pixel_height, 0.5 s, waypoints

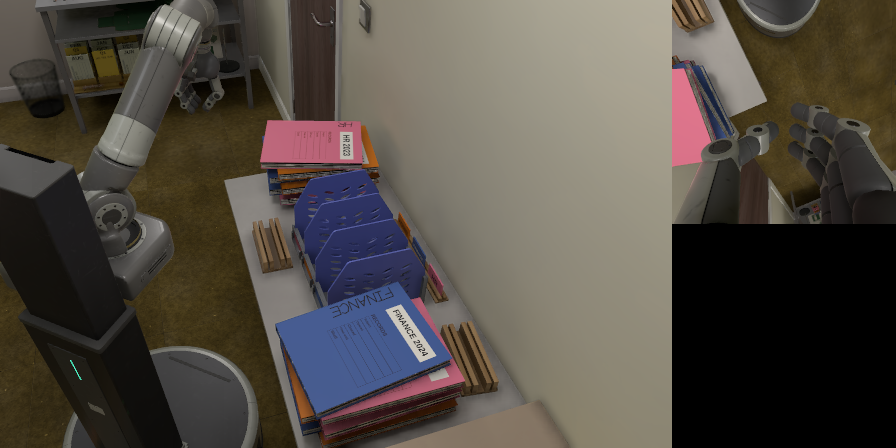R -400 865 1495, -14 99 1, -98 -14 12, 13, tips 0 -19 176, 30 17 178, 0 17 178, -30 17 178. Base. Camera 1181, 1 67 74, 100 -1 0

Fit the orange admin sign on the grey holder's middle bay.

R199102316500500500499t500500500i500500500m500499500r500500500 B550499485
